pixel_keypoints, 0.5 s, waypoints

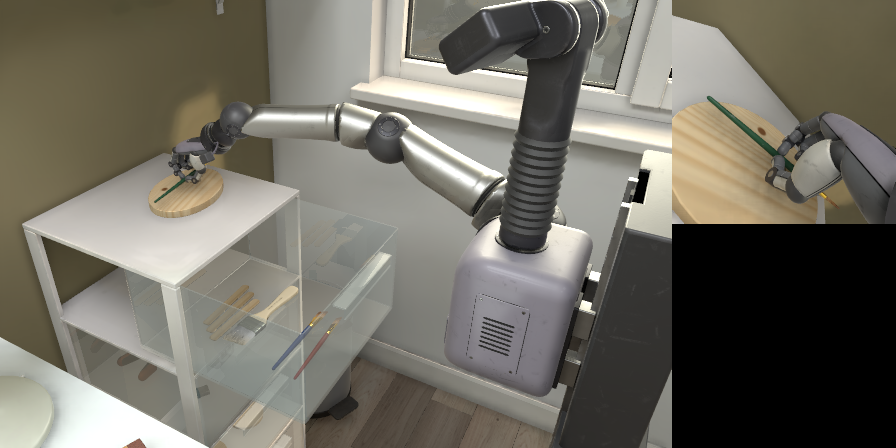R -315 -91 1223, -23 81 54, -86 -43 27, 0, tips 15 30 91, 16 45 91, 5 37 54, -8 36 48. Camera 802, 1 -86 -51

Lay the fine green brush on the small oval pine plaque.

R356368507355448506346440507t500498500i500502500m500500500r500500500
